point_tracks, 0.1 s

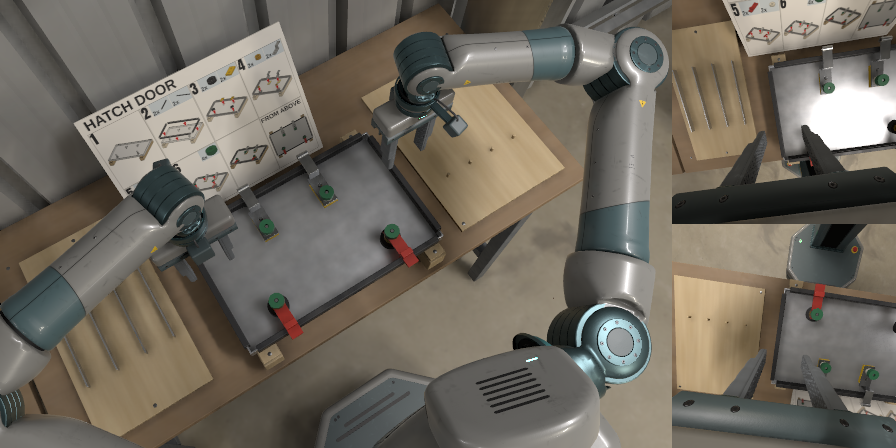R 124 -132 1088, 0 37 93, -85 50 -19, 60. L -214 65 1009, 0 37 93, 85 -50 20, 61. Base. Camera 1169, 0 -37 -93
0: (410.5, 115.3, 0.977)
1: (420.9, 140.2, 1.096)
2: (384.7, 160.9, 1.081)
10: (192.3, 236.6, 0.898)
11: (229.2, 249.4, 1.017)
12: (187.0, 273.7, 1.001)
base: (0.000, 0.000, 0.000)

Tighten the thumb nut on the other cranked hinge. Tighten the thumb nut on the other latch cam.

done
